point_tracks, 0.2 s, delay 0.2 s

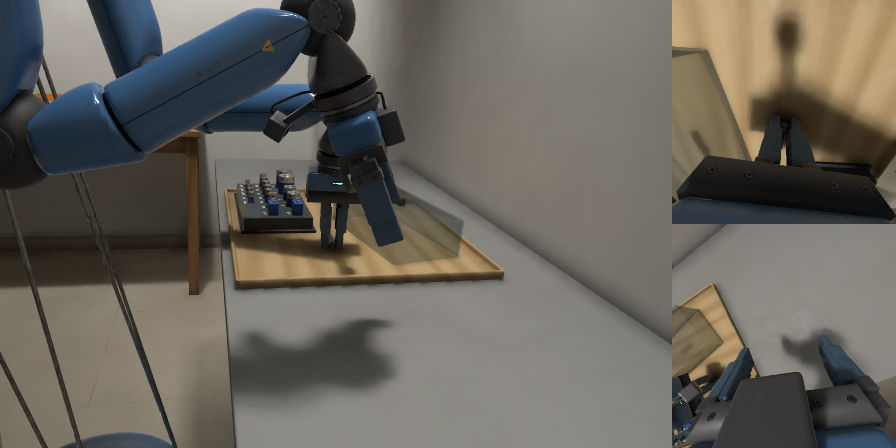R 59 -13 619, 35 86 38, -8 43 -90, 94. L -7 25 919, -7 92 38, -99 -3 -11, 13. Base. Camera 1121, 7 -94 -32
0: (351.4, 113.7, 0.574)
1: (385.9, 192.7, 0.671)
2: (386.7, 233.7, 0.568)
10: (336.0, 170.3, 0.873)
11: (321.2, 237.5, 0.917)
12: (340.7, 238.0, 0.921)
base: (0.000, 0.000, 0.000)

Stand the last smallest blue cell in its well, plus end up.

0: (351.3, 113.7, 0.574)
1: (385.9, 192.6, 0.671)
2: (386.7, 233.6, 0.568)
10: (336.0, 165.0, 0.874)
11: (325.4, 232.9, 0.918)
12: (337.1, 233.2, 0.920)
